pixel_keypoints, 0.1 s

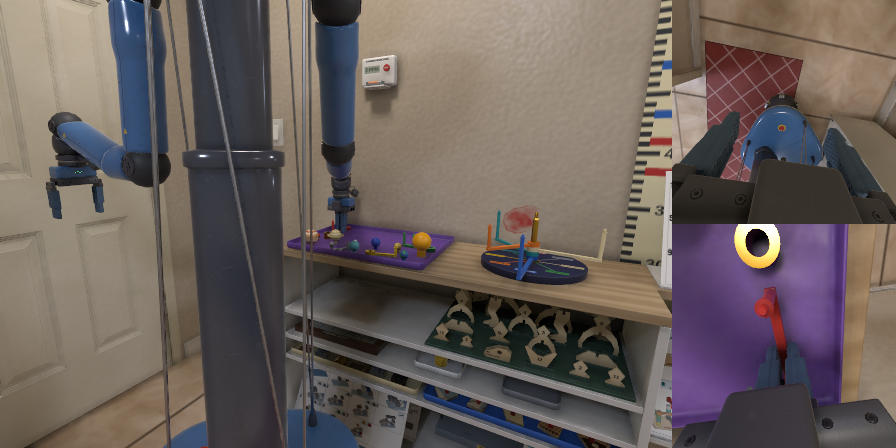R 21 19 1430, 1 98 21, -88 -9 47, 9. L -703 -36 1014, -2 97 23, 52 -18 83, 94. Base. Camera 339, -1 -98 -21

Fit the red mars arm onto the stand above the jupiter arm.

R504459499507504501502504497 L238413500266474500220484500 B500500500
